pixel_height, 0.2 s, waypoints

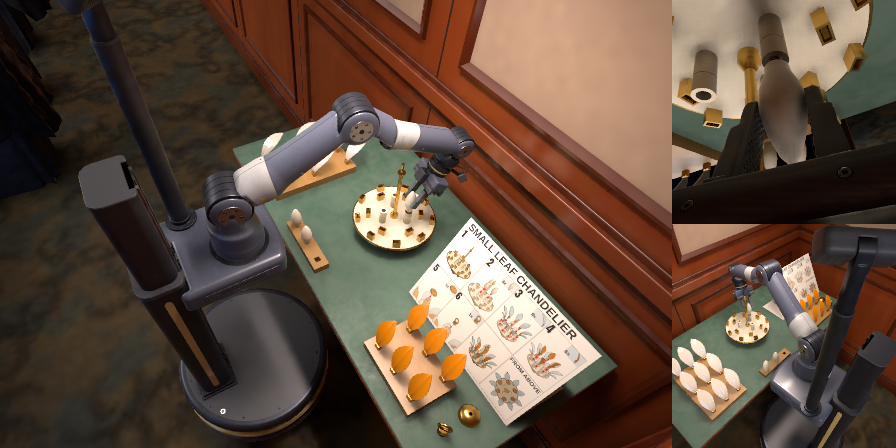R 237 961 874, -46 88 -14, 29 0 -96, 34. Base. Camera 1096, 1 78 63, 100 -1 0

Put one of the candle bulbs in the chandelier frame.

R410200131500542500486
